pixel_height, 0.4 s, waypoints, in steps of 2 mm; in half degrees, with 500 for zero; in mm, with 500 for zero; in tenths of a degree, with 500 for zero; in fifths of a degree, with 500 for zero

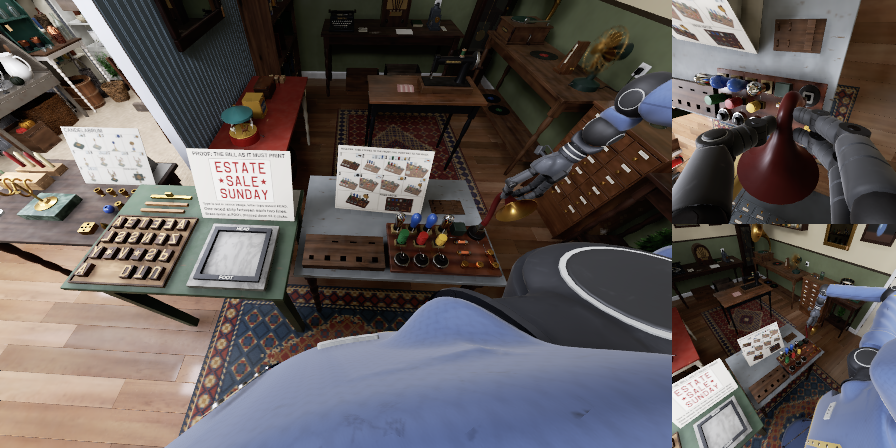R 614 590 541, -32 95 1, 95 32 1, 18, tips 0 -20 176, 15 20 177, -15 22 178. Base. Head -20 54. Camera 876, -1 82 58, 100 1 0

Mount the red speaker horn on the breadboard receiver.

R510195140500500499485t500532483i500474489m500474489 B500500500
